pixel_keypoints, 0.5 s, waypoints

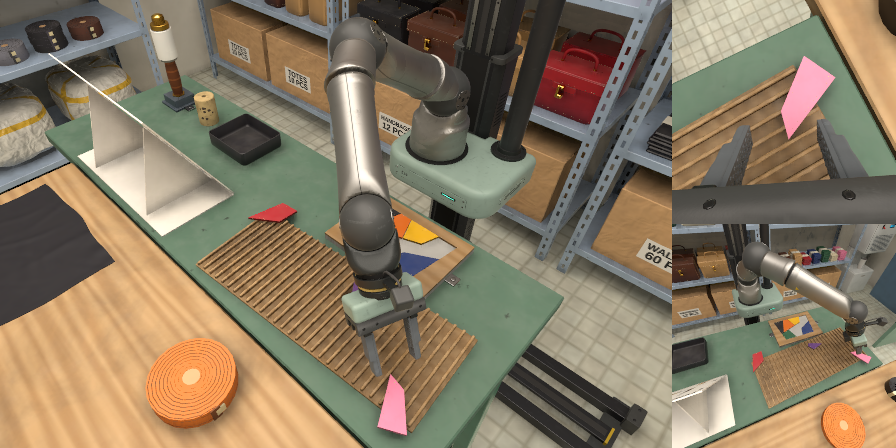R 90 204 716, 21 92 32, -91 31 -28, 57. Base. Camera 1481, -2 -71 -70

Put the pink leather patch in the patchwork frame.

R559649434583763414530760448 B500500500
